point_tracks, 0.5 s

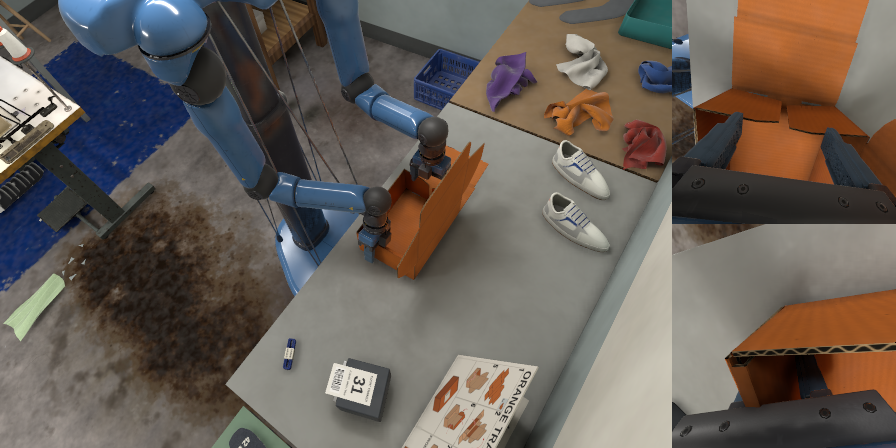R 110 89 1310, 2 66 75, 60 -60 52, 29. L 281 -122 1307, 16 50 85, 80 45 -40, 93. Base. Camera 2030, -15 -50 -85
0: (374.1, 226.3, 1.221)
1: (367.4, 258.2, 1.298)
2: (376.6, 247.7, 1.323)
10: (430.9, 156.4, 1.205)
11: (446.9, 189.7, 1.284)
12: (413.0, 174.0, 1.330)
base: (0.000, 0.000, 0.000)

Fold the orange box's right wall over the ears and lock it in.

0: (375.2, 228.2, 1.236)
1: (368.5, 259.4, 1.312)
2: (376.6, 250.2, 1.336)
10: (431.4, 157.8, 1.210)
11: (447.3, 190.9, 1.289)
12: (413.3, 175.1, 1.335)
base: (0.000, 0.000, -0.001)
